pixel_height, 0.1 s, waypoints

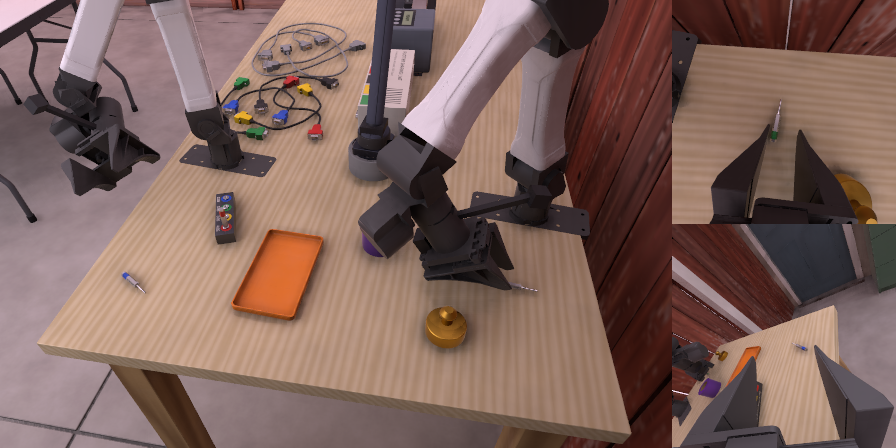R -405 458 609, 32 28 -91, -88 44 -17, 75. L 226 547 459, 52 84 -13, -32 5 -95, 36. Camera 585, -3 69 73, 100 4 0

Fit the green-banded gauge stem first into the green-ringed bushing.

L506273039497501498499
